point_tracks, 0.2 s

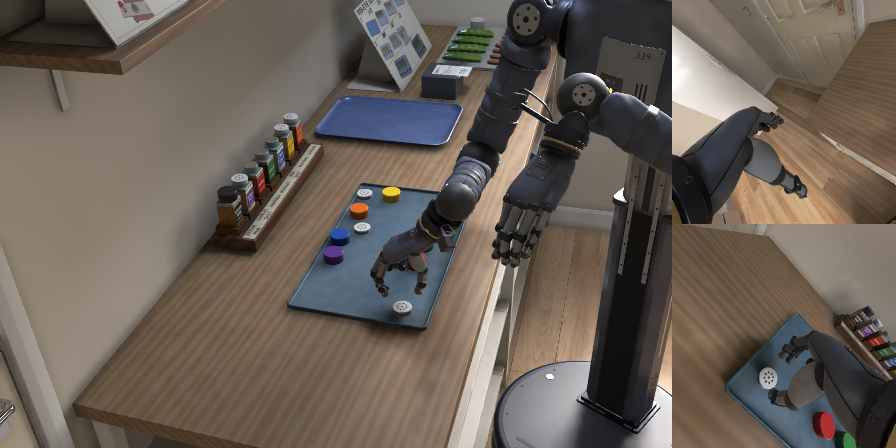R 131 129 1553, 6 84 54, -99 0 12, 50, tips 15 14 124, 24 79 125, 6 79 126, -10 40 67, -21 39 59. L 285 19 1181, 7 84 54, 71 -42 56, 96, tips 15 12 123, 21 -106 124, 4 -106 125, -13 -107 122, -28 -104 102. Base. Camera 1882, -7 -84 -54
0: (399.3, 238.0, 1.488)
1: (418.0, 287.7, 1.549)
2: (382.9, 287.2, 1.558)
3: (0.015, 0.014, 0.124)
4: (0.024, 0.079, 0.125)
5: (0.006, 0.079, 0.126)
6: (-0.010, 0.040, 0.067)
7: (-0.021, 0.039, 0.059)
10: (527.4, 166.8, 1.116)
11: (543.4, 219.8, 1.214)
12: (499.3, 252.5, 1.149)
13: (0.015, 0.012, 0.123)
14: (0.021, -0.106, 0.124)
15: (0.004, -0.106, 0.125)
16: (-0.013, -0.107, 0.122)
17: (-0.028, -0.104, 0.102)
base: (0.000, 0.000, 0.000)

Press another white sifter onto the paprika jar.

0: (399.4, 242.8, 1.494)
1: (418.1, 292.1, 1.555)
2: (383.0, 291.6, 1.564)
3: (0.015, 0.015, 0.124)
4: (0.024, 0.080, 0.125)
5: (0.006, 0.080, 0.125)
6: (-0.010, 0.040, 0.066)
